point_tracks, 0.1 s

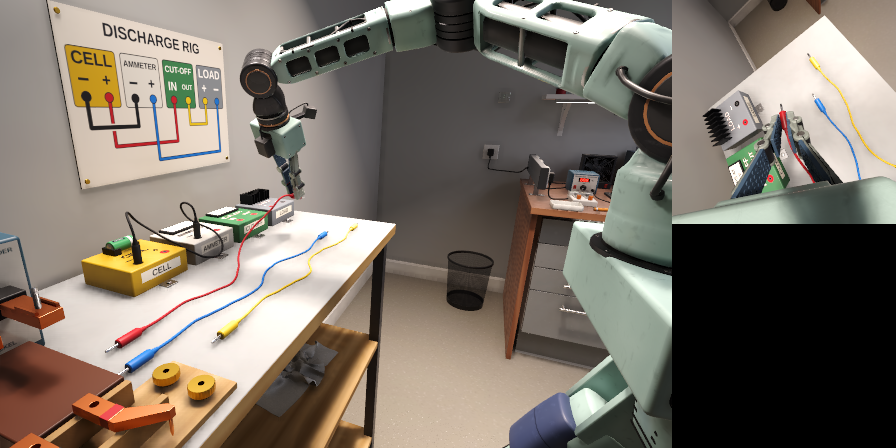R -97 -82 874, 14 67 73, 76 40 -51, 11. Base. Camera 298, 2 -96 -30
0: (281.1, 145.8, 0.786)
1: (289.1, 185.6, 0.881)
2: (298.4, 190.1, 0.866)
base: (0.000, 0.000, 0.000)

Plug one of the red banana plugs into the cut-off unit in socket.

0: (279.5, 132.7, 0.777)
1: (284.0, 178.3, 0.863)
2: (288.7, 182.1, 0.850)
